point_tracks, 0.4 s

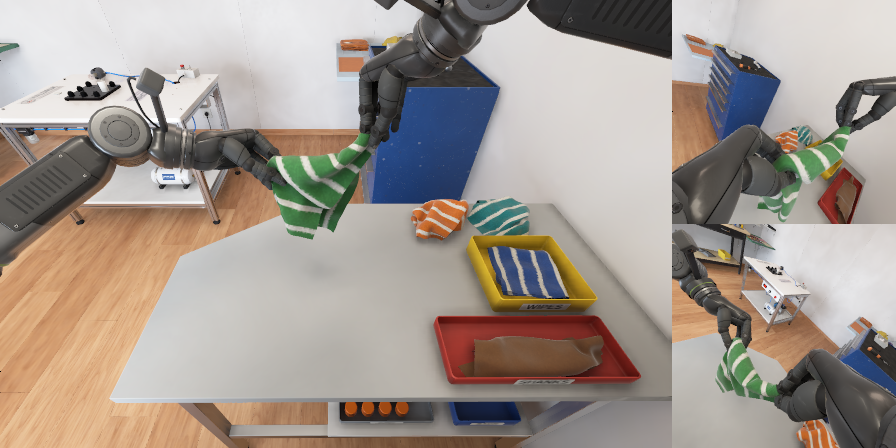R 51 -128 432, -15 78 61, -47 -60 65, 0, tips 14 40 124, 20 50 125, 4 48 126, -13 48 121, -28 49 109. L -88 -80 486, 82 57 8, -37 63 -68, 0, tips 16 -37 126, 22 -53 126, 5 -51 127, -13 -47 121, -27 -49 109. Base. Head 0 40. Camera 573, 0 -73 -68
0: (392.0, 40.2, 0.359)
1: (373.5, 138.0, 0.426)
2: (366.0, 132.4, 0.439)
3: (0.014, 0.040, 0.124)
4: (0.020, 0.050, 0.125)
5: (0.004, 0.048, 0.126)
6: (-0.013, 0.048, 0.121)
7: (-0.028, 0.049, 0.109)
10: (219.2, 130.1, 0.476)
11: (278.2, 177.1, 0.479)
12: (284.3, 170.8, 0.493)
13: (0.016, -0.037, 0.126)
14: (0.022, -0.053, 0.126)
15: (0.005, -0.051, 0.127)
16: (-0.013, -0.047, 0.121)
17: (-0.027, -0.049, 0.109)
base: (0.000, 0.000, 0.000)
head: (0.001, 0.697)

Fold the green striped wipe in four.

0: (392.2, 40.4, 0.360)
1: (373.6, 138.1, 0.426)
2: (366.1, 132.5, 0.439)
3: (0.017, 0.063, 0.115)
4: (0.020, 0.037, 0.121)
5: (0.005, 0.041, 0.122)
6: (-0.013, 0.047, 0.121)
10: (219.4, 129.5, 0.476)
11: (278.5, 176.6, 0.479)
12: (284.6, 170.3, 0.492)
13: (0.017, -0.065, 0.115)
14: (0.019, -0.039, 0.120)
15: (0.005, -0.040, 0.122)
